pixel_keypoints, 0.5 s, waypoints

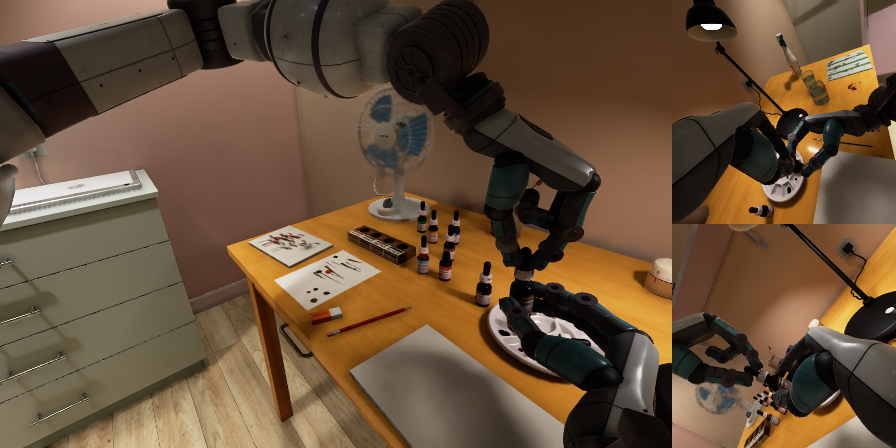R 241 101 389, -25 -37 89, 97 -17 20, 18, tips 21 37 153, 34 75 154, 10 76 155. L 226 35 372, 7 91 41, -95 -6 29, 0, tips 23 -46 153, 24 -72 155, 9 -55 79. Base. Camera 410, -7 -91 -40

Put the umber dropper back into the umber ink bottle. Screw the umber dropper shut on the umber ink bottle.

R796737501682621504698615497t504533488i497484494m498484493 L705394513677538519695547495t499494498i501507498m500500500 B500500500
